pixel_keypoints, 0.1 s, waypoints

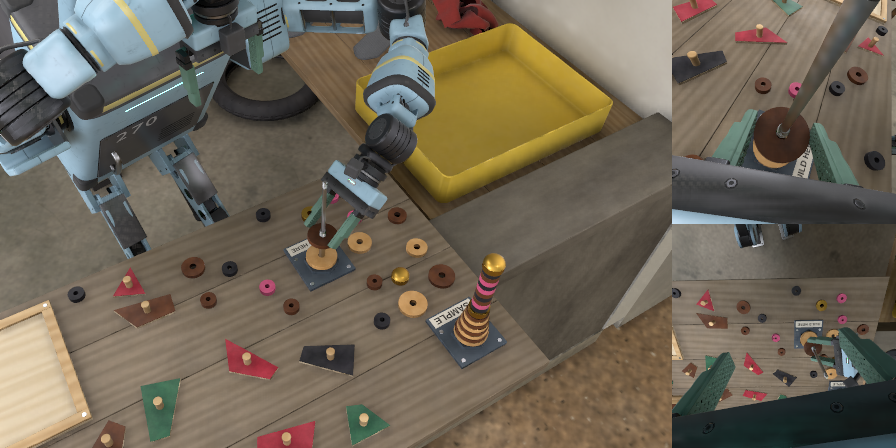R -173 -226 1025, -1 63 78, 74 -52 43, 110. L -24 14 1188, -59 80 15, -67 -58 46, 55. Base. Camera 1033, 1 -63 -78

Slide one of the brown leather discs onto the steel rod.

R380186500 L519446505473510513496541517 B500501500
